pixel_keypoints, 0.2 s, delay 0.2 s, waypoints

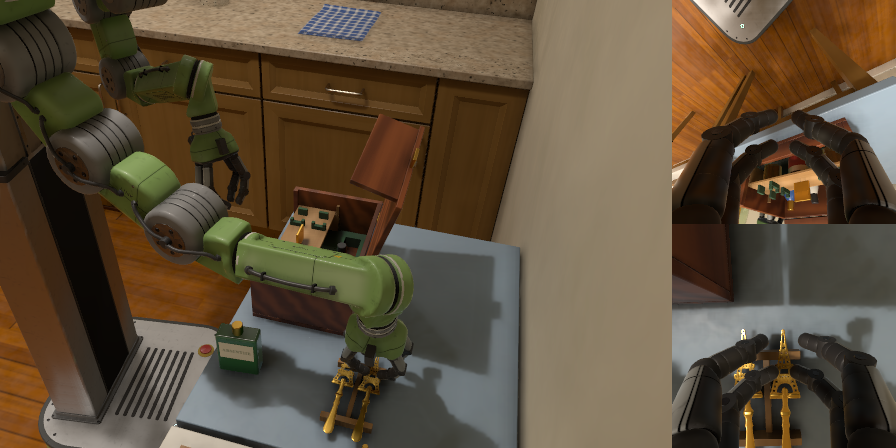R 67 233 951, 4 60 80, 96 18 -19, 30, tips 18 -23 147, 18 22 146, -18 14 144, -18 -14 144. L -226 -51 1182, 20 91 36, 75 -38 55, 13, tips 18 15 146, 18 -14 146, -18 -14 146, -18 14 146. Base. Camera 1570, 3 -79 -61

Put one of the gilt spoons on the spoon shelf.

R539649492521693493553704493t500500499i500500500m500485493r500515493 L376379501401457501384466498t500500500i500500500m500500500r500500500 B500500500
